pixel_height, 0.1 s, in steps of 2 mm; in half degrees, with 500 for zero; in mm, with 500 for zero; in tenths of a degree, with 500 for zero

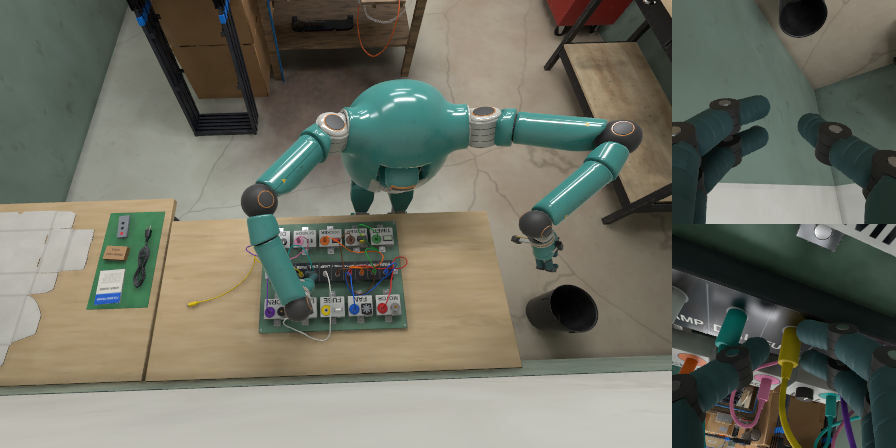R -121 1069 243, -6 83 55, -91 19 -38, 18, tips 0 -18 145, 12 16 146, -12 18 147. L 647 933 265, 62 77 -17, 43 -15 89, 18, tips 0 18 145, 12 -17 146, -12 -18 147. Base. Camera 1951, -1 93 38, 100 1 0

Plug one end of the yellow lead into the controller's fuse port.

R301276450500500500504t500500500i500508503m500500500 L551258509500500500501t500500500i500500500m500500500 B500500500
